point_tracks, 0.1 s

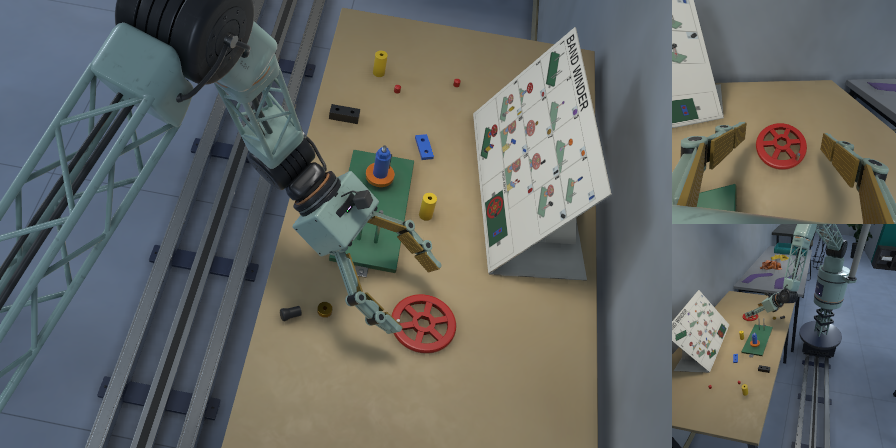R 134 125 1481, 66 70 25, -51 67 -54, 140. Base. Camera 1331, 7 -59 -80
0: (366.2, 246.3, 1.451)
1: (430.9, 261.9, 1.524)
2: (389.2, 327.1, 1.438)
base: (0.000, 0.000, 0.000)

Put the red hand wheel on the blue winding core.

0: (369.8, 253.3, 1.460)
1: (434.0, 268.5, 1.533)
2: (392.8, 333.7, 1.447)
